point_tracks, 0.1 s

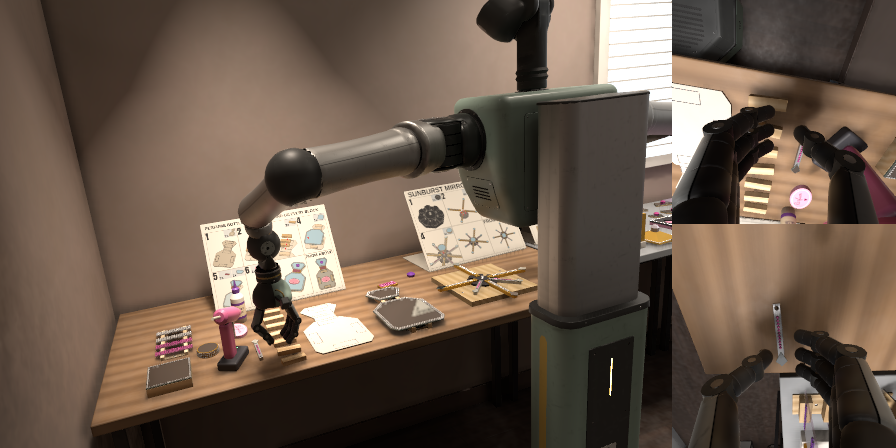R 744 97 1524, 10 96 25, -37 -19 91, 25, tips 0 -22 145, 23 20 147, 0 20 146, -23 20 147. L -140 271 1155, 11 96 26, -91 20 -37, 21, tips 0 20 145, 23 -19 147, 0 -19 147, -23 -19 146. Base. Camera 605, -10 -96 -25
0: (568.9, 217.1, 1.494)
1: (573.9, 255.3, 1.504)
2: (562.5, 251.7, 1.544)
3: (0.000, -0.022, 0.145)
4: (0.023, 0.020, 0.147)
5: (0.000, 0.020, 0.146)
6: (-0.023, 0.020, 0.147)
10: (270.0, 289.2, 1.124)
11: (269.0, 337.5, 1.147)
12: (285.3, 332.5, 1.163)
13: (0.000, 0.020, 0.145)
14: (0.023, -0.019, 0.147)
15: (0.000, -0.019, 0.147)
16: (-0.023, -0.019, 0.146)
base: (0.000, 0.000, 0.000)

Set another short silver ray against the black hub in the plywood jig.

0: (568.9, 217.1, 1.494)
1: (573.8, 255.3, 1.504)
2: (562.5, 251.7, 1.544)
10: (257.9, 293.6, 1.112)
11: (257.0, 342.4, 1.135)
12: (273.2, 337.2, 1.152)
13: (0.000, 0.021, 0.145)
15: (0.000, -0.018, 0.147)
16: (-0.023, -0.018, 0.146)
